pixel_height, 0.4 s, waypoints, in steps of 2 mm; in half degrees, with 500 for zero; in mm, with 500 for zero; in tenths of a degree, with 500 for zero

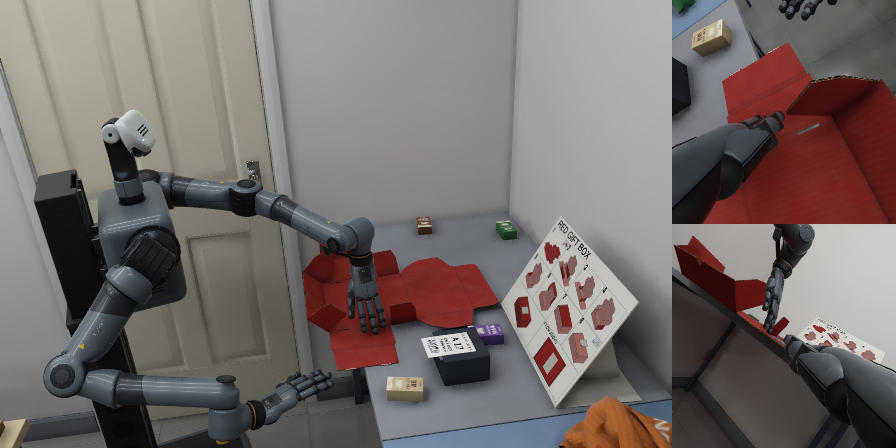R -170 1043 1151, 45 81 36, 70 -58 42, 27, tips 58 103 74, 33 141 99, 6 153 101, -22 144 97. L -19 942 1457, -17 86 49, -29 -52 81, 29, tips 58 -103 74, 33 -142 97, 6 -155 99, -22 -144 97. Base. Camera 1770, -4 43 90, 100 8 0

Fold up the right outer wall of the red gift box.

R306408340499511498501t500500500i500503496m500500500r500499501 L355304407502500501499i500499500m500500501r500501501 B500500501
